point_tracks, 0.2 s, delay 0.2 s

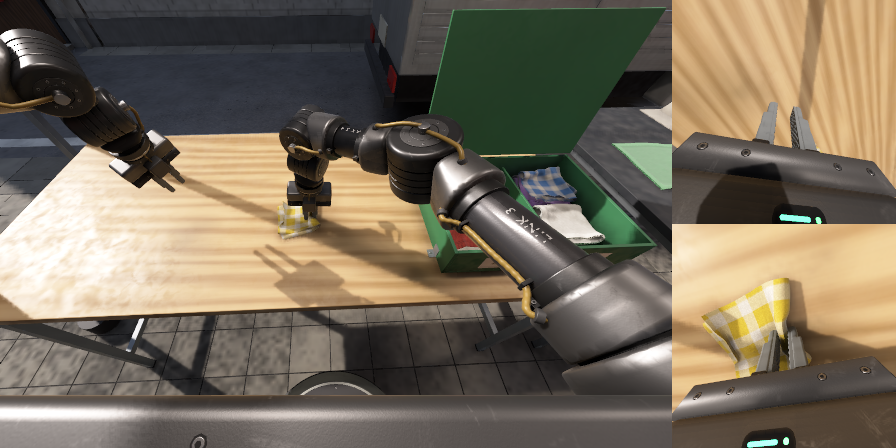R -75 -25 726, -7 54 84, 100 1 7, 13. L -392 -100 603, -2 35 93, 58 -76 30, 20. Base. Head 0 52. Camera 1371, 0 -62 -79
0: (308.4, 186.8, 0.626)
1: (303.6, 214.2, 0.725)
2: (314.9, 214.3, 0.727)
10: (136.9, 150.4, 0.491)
11: (179.2, 175.8, 0.609)
12: (166.5, 187.4, 0.598)
base: (0.000, 0.000, 0.000)
head: (0.000, 0.908)

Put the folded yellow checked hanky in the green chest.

0: (304.8, 187.5, 0.627)
1: (301.4, 214.8, 0.726)
2: (310.7, 214.9, 0.728)
10: (137.2, 150.3, 0.492)
11: (179.4, 175.7, 0.610)
12: (166.7, 187.3, 0.598)
